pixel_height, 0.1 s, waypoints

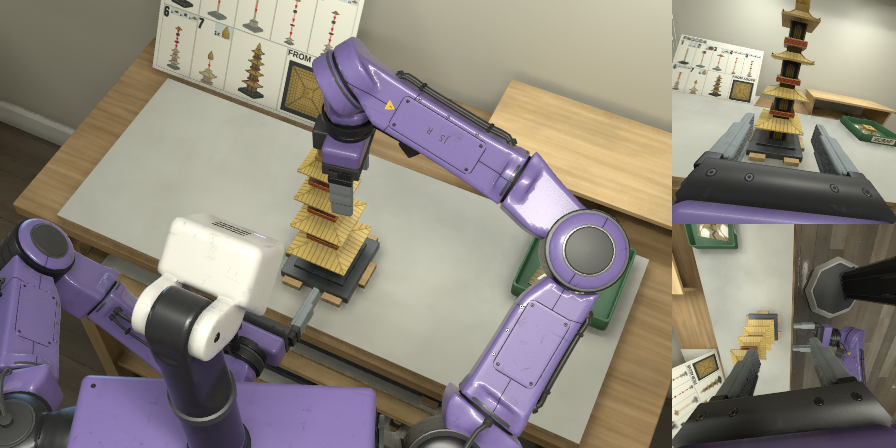R -2 1040 791, 0 100 1, -28 1 -96, 70. L -103 1311 792, 46 0 89, 89 0 -46, 80. Camera 1448, -2 82 57, 100 2 0

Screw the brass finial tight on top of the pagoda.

R350183407499500500500 L287286137501500500500
